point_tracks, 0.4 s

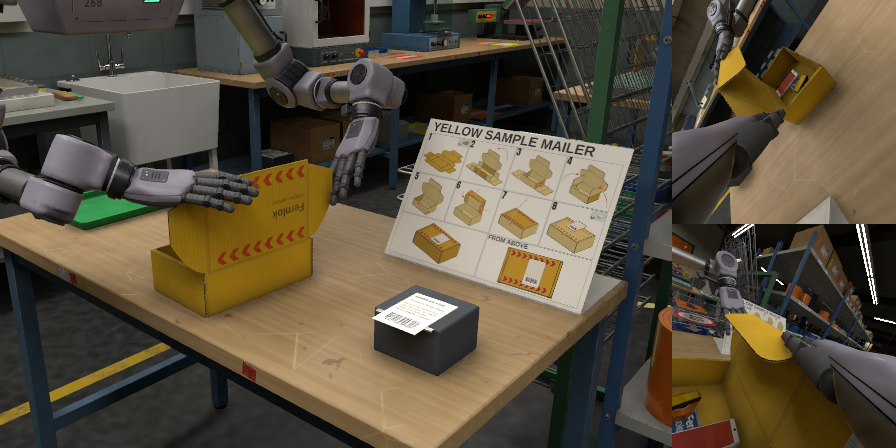R -218 0 1135, 43 74 53, 90 -40 -17, 30, tips 57 103 74, 30 144 95, 5 153 102, -20 145 98, -44 122 85. L 58 -71 1391, 34 91 24, 63 -41 66, 28, tips 55 -104 75, 30 -143 97, 5 -151 106, -20 -145 98, -44 -122 85. Base. Camera 1342, 0 -94 -33
0: (161.0, 165.7, 1.072)
1: (188.6, 228.8, 1.140)
2: (215.2, 216.6, 1.131)
3: (0.057, 0.103, 0.074)
4: (0.030, 0.144, 0.095)
5: (0.005, 0.153, 0.102)
6: (-0.020, 0.145, 0.098)
7: (-0.044, 0.122, 0.085)
10: (343.6, 131.7, 1.363)
11: (370.9, 183.4, 1.407)
12: (356.3, 192.4, 1.375)
13: (0.055, -0.104, 0.075)
14: (0.030, -0.143, 0.097)
15: (0.005, -0.151, 0.106)
16: (-0.020, -0.145, 0.098)
17: (-0.044, -0.122, 0.085)
base: (0.000, 0.000, 0.000)

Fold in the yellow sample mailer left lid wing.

0: (162.4, 172.8, 1.080)
1: (188.9, 234.4, 1.149)
2: (214.2, 223.8, 1.141)
3: (0.054, 0.104, 0.074)
4: (0.029, 0.141, 0.099)
7: (-0.044, 0.121, 0.086)
10: (303.0, 138.5, 1.413)
11: (340.2, 185.7, 1.418)
12: (323.7, 192.5, 1.384)
14: (0.031, -0.144, 0.096)
15: (0.005, -0.154, 0.103)
